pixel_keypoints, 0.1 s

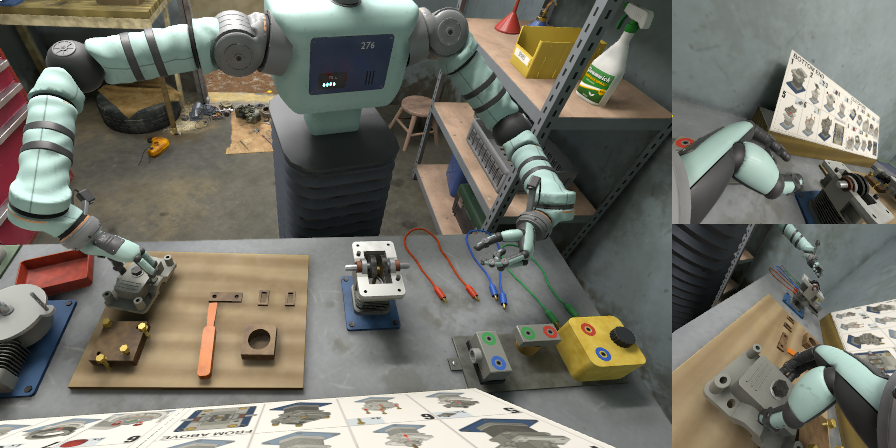R -386 97 712, -6 69 72, 98 17 -8, 46, tips 13 9 105, 18 68 105, 3 68 105. L 280 57 693, -98 20 9, -9 -72 68, 12, tips 13 -22 104, 13 -56 105, 5 -37 62. Base. Camera 678, 6 -69 -72

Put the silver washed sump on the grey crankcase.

R279487455290552460316558462t501524496i499484497m500490498 L710524500643532503650554497t500500500i500500500m500500500 B500500500
